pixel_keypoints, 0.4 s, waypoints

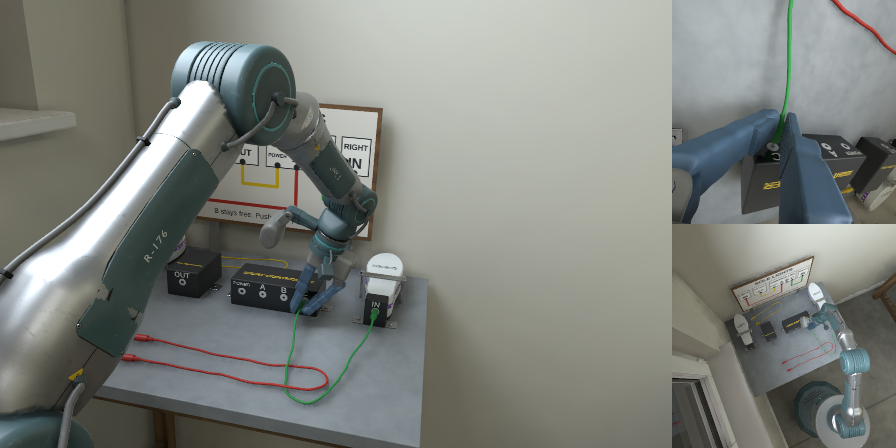R -74 164 962, -40 84 37, -89 -45 5, 8. Base. Camera 521, 6 -94 -34

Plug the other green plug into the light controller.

R487545511469620511459612511 B500500500
